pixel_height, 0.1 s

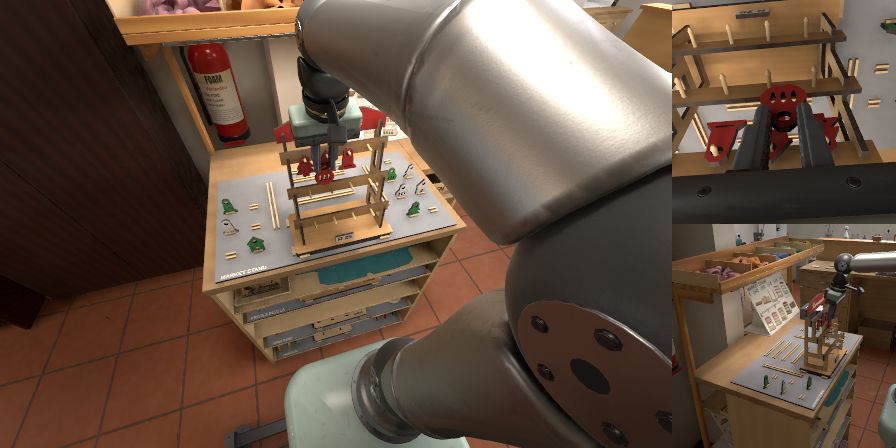R -23 299 408, -6 98 18, -96 -1 -28, 20. Base. Camera 550, 0 76 64, 100 0 0

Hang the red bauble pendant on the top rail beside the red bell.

R347159251502501500480 B500500500
